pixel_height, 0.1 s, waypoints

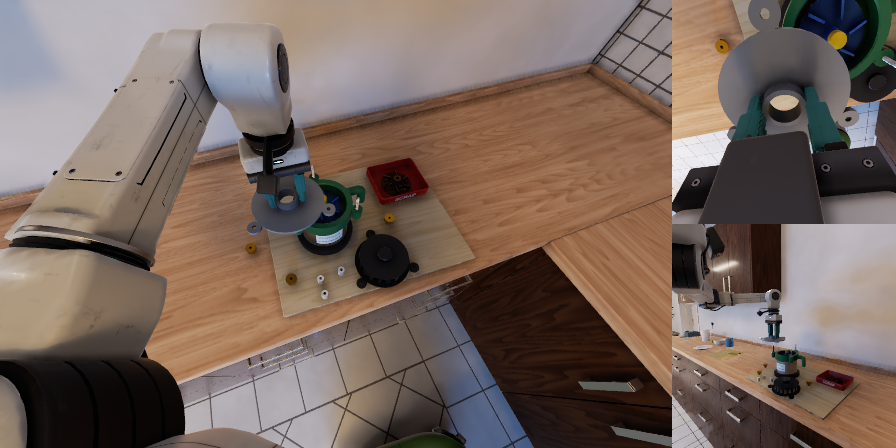R -91 367 285, 0 100 0, 96 0 29, 43. Base. Head -14 59. Camera 601, 0 86 52, 100 0 0

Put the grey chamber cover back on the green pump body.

R311179230500500500491 B499500500 E500500
